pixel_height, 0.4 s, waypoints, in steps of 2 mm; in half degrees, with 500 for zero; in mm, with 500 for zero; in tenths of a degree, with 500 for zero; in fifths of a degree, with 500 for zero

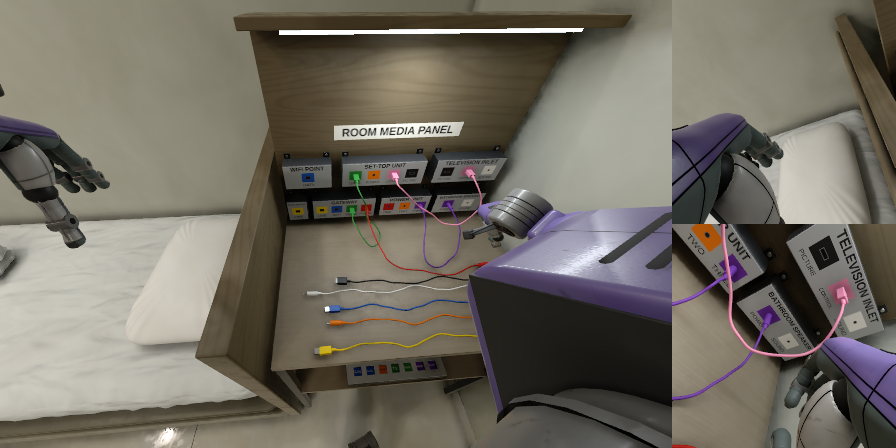R 411 448 394, 45 89 -1, 12 -5 99, 12, tips 18 28 106, 18 66 108, 6 44 74, -10 40 66. L -321 189 216, 0 100 0, 45 0 -89, 96, tips 15 12 123, 21 -106 124, 4 -106 125, -13 -107 122. Base. Head -27 46. Camera 1376, 0 72 70, 100 0 0

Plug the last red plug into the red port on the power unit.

R483257424501477475501t500500500i500500500m500500500r500500500 L084205594500500500500 B500500500
